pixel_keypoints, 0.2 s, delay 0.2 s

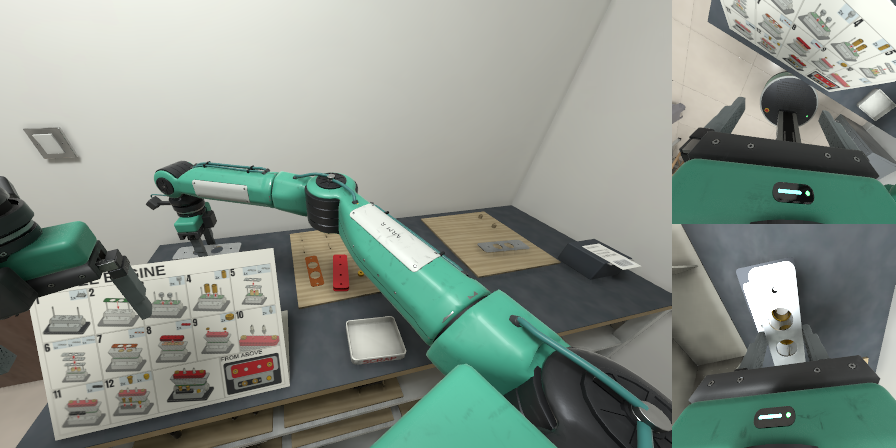R -368 69 639, -1 83 55, -14 -55 82, 52. L -294 122 255, 0 84 55, 85 -29 45, 110. Base. Head -32 33. Camera 559, 0 -84 -55

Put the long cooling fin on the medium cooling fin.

R358481503368546510375526497 L155536499
